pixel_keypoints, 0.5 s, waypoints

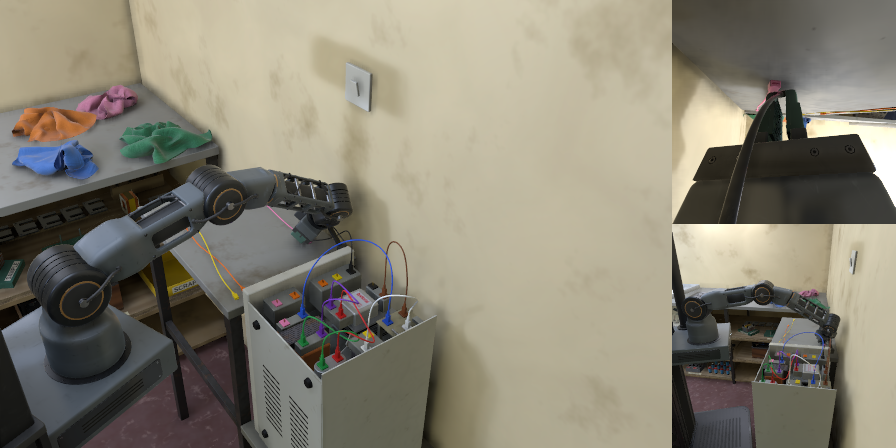R -90 25 1677, -48 41 78, -49 61 -62, 9. Camera 968, 1 -84 -55

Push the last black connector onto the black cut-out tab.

R485462460469492462465500465
